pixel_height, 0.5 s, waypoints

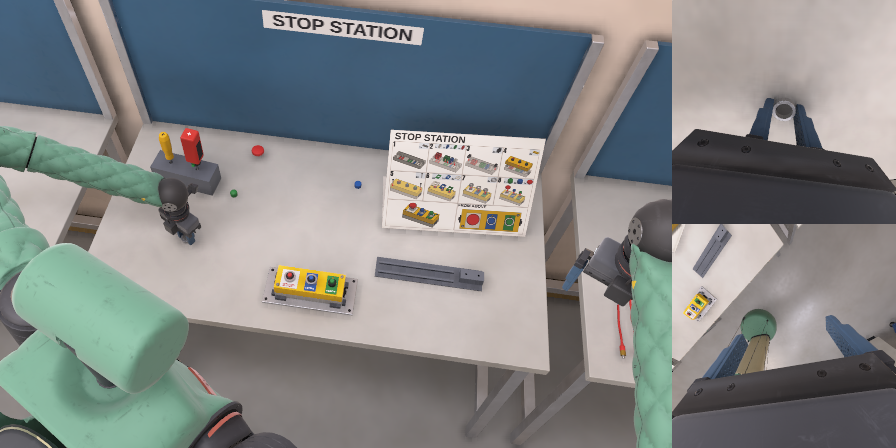R 440 877 425, 0 100 0, 80 0 -59, 110. L -408 1513 933, 0 100 0, 80 0 -59, 29. Base. Camera 1525, 1 84 54, 100 -2 0

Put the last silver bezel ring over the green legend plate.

R604302648 L187233033500485500490 B500500500
